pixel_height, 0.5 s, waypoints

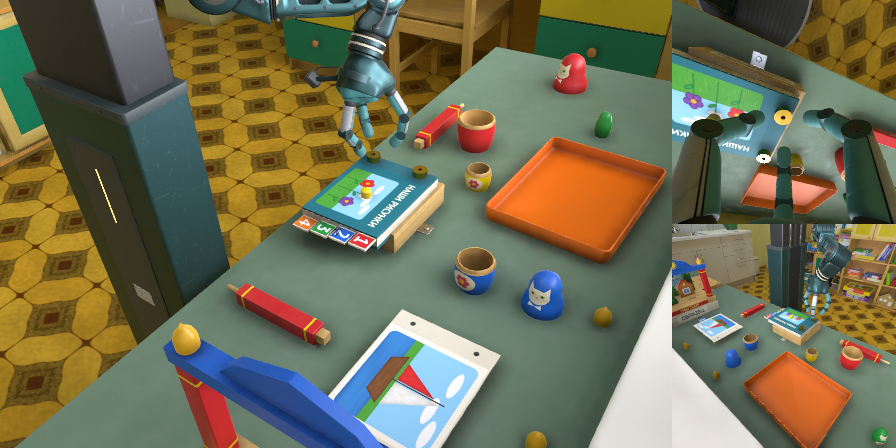R 26 567 935, 10 99 -1, 70 -7 71, 53, tips 0 -35 152, 30 17 153, -30 17 152. Base. Camera 670, -5 63 78, 100 7 0

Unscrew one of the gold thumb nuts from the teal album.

R373153071501503513501t500500500i501500500m500500500 B500500500
